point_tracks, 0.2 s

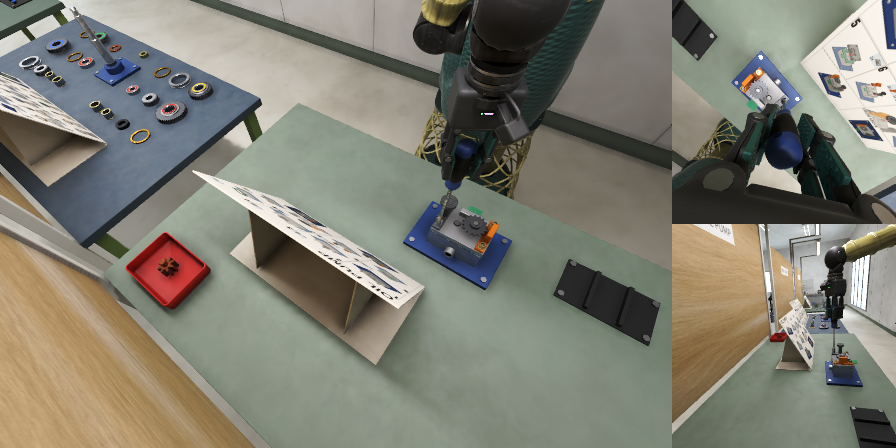R 201 -100 510, 8 52 85, -99 -4 12, 31. Base. Camera 674, -8 -52 -85
0: (483.7, 96.3, 0.408)
1: (476.5, 160.9, 0.507)
2: (443.8, 160.2, 0.514)
base: (0.000, 0.000, 0.000)

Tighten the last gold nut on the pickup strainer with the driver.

0: (483.8, 97.5, 0.409)
1: (479.7, 161.6, 0.508)
2: (439.8, 160.6, 0.515)
